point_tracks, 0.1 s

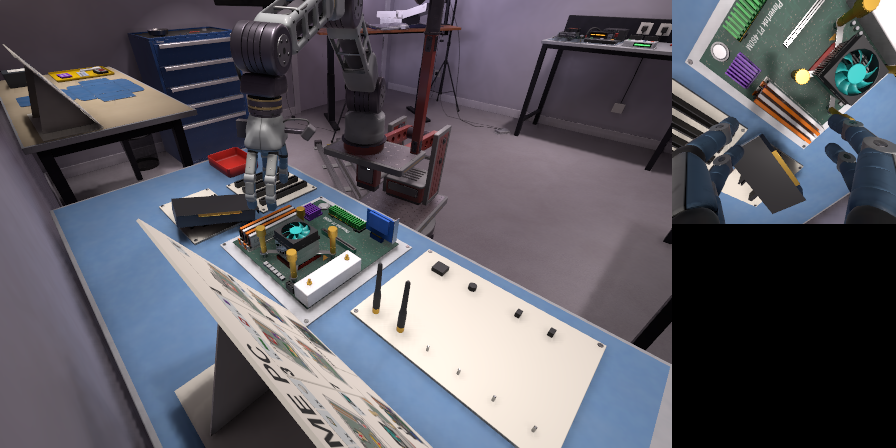R -135 -71 668, -7 84 54, -6 53 -84, 99, tips 18 -58 147, 18 57 147, -18 57 147, -18 -57 147. Base. Camera 439, -1 -81 -59
0: (265.3, 128.6, 0.604)
1: (274.4, 175.5, 0.718)
2: (260.8, 202.1, 0.618)
3: (0.018, -0.058, 0.147)
4: (0.018, 0.057, 0.147)
5: (-0.018, 0.057, 0.147)
6: (-0.018, -0.057, 0.147)
base: (0.000, 0.000, 0.000)

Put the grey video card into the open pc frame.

0: (237.9, 126.3, 0.616)
1: (242.4, 172.6, 0.732)
2: (237.0, 199.7, 0.624)
3: (0.018, -0.062, 0.146)
4: (0.018, 0.063, 0.147)
5: (-0.018, 0.063, 0.147)
6: (-0.018, -0.062, 0.147)
